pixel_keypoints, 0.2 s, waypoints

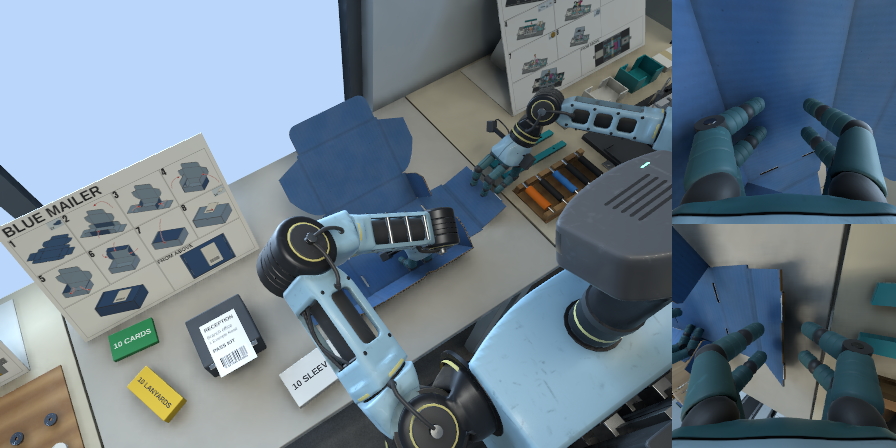R 359 -93 1128, -34 68 64, 79 -16 59, 38, tips 18 -28 131, 19 26 131, -19 25 131, -19 -28 131. L 152 47 1068, -14 17 97, -47 -88 9, 39, tips 19 27 131, 19 -28 132, -19 -28 131, -19 28 131. Base. Camera 1752, -6 -52 -85

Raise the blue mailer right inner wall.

R672390503635450501651445505i500502500m500502500r500500500 L583523509557509509574558508t500500500i500476501m500479501r500500500 B500500500
